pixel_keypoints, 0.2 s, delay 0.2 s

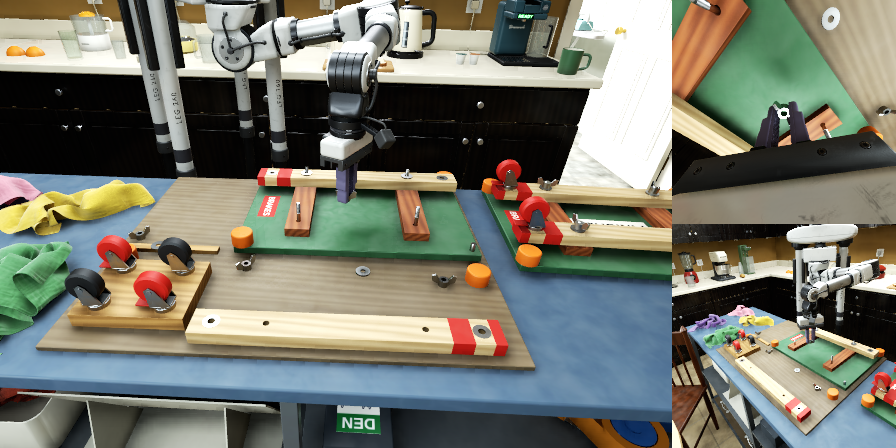R 20 -58 771, -1 85 53, -53 45 -72, 15. Base. Camera 1263, 2 -84 -54

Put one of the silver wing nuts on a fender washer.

R547336574545419560541424576
